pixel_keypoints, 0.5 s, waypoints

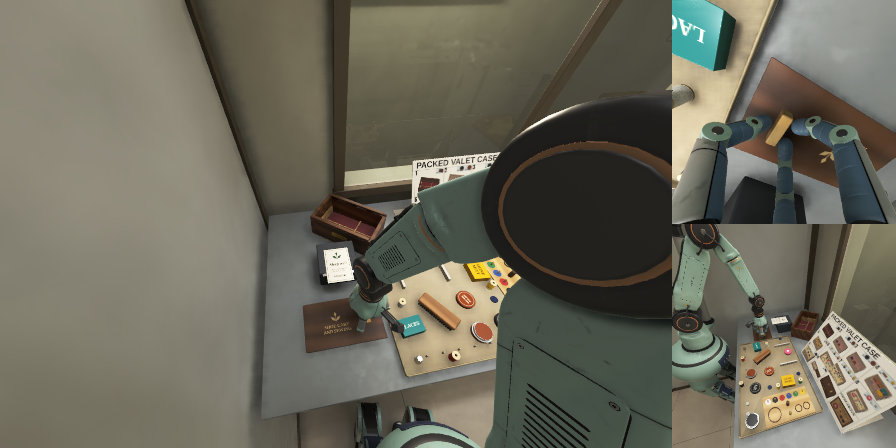R 81 257 631, 0 67 74, -99 12 -11, 24, tips 0 -25 146, 14 11 144, -15 10 144. Base. Camera 665, 0 -66 -75

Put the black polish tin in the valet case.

R533600467538627472519632471t500501500i506502502m494501503 B500500500
